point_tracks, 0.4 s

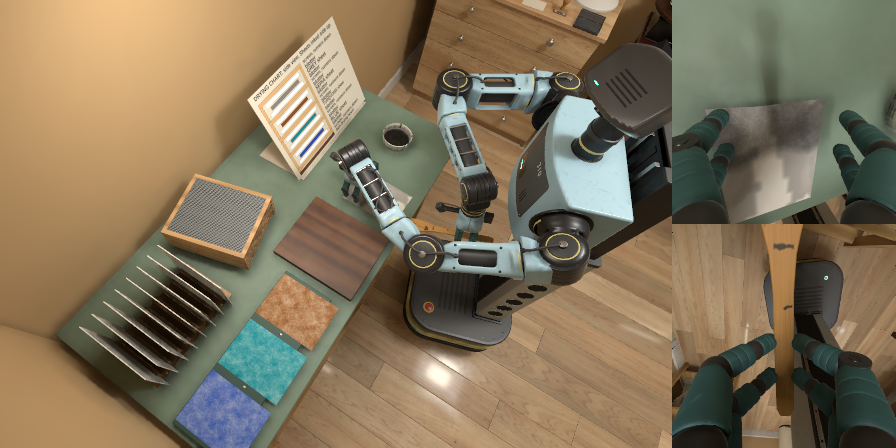R 366 29 1081, 15 50 85, 33 -84 44, 11, tips 19 -13 131, 19 14 131, -19 14 130, -19 -13 131. L 78 -133 1193, 14 19 97, 54 -84 8, 100, tips 19 58 131, 19 -58 132, -19 -58 131, -19 58 131. Base. Camera 1853, 4 -45 -89
0: (471.0, 210.9, 0.979)
1: (463.8, 238.2, 1.075)
2: (465.8, 228.8, 1.088)
3: (0.019, -0.013, 0.131)
4: (0.019, 0.014, 0.131)
5: (-0.019, 0.014, 0.130)
6: (-0.019, -0.013, 0.131)
10: (356.7, 167.5, 1.076)
11: (370.3, 164.1, 1.198)
12: (349.9, 196.2, 1.188)
13: (0.019, 0.058, 0.131)
14: (0.019, -0.058, 0.132)
15: (-0.019, -0.058, 0.131)
16: (-0.019, 0.058, 0.131)
base: (0.000, 0.000, 0.000)

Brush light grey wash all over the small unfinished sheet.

0: (469.9, 210.9, 0.981)
1: (463.1, 236.5, 1.078)
2: (464.4, 230.5, 1.087)
3: (0.018, 0.011, 0.119)
4: (0.020, -0.022, 0.108)
5: (-0.018, -0.021, 0.107)
6: (-0.018, 0.023, 0.105)
10: (356.0, 169.0, 1.081)
11: (370.1, 164.9, 1.202)
12: (349.7, 197.2, 1.194)
14: (0.019, -0.059, 0.132)
15: (-0.019, -0.060, 0.131)
